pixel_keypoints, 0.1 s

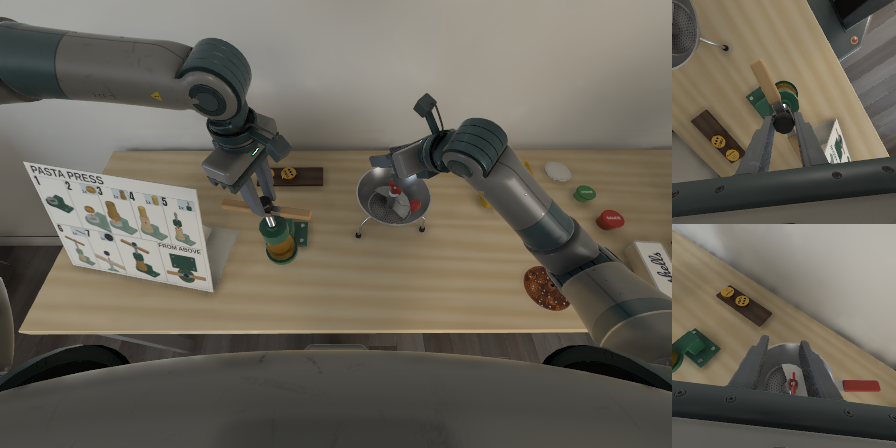R 114 -157 657, -35 -18 92, 87 -43 25, 46. L -144 -43 564, 0 50 87, -44 78 -45, 31. Base. Head 0 60. Camera 751, 0 -50 -87

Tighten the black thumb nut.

R579394500536406500559390500 L411405501419471514436461489 B500500500 E500500
